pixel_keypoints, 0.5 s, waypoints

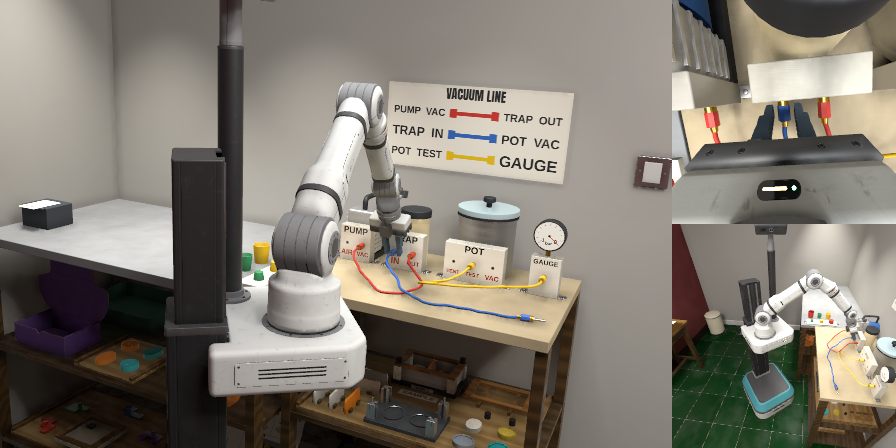R 167 77 2024, 13 82 55, 89 15 -44, 28. Base. Camera 636, 4 -97 -25

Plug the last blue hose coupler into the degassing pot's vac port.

R566476459560527462579531460 B500500500
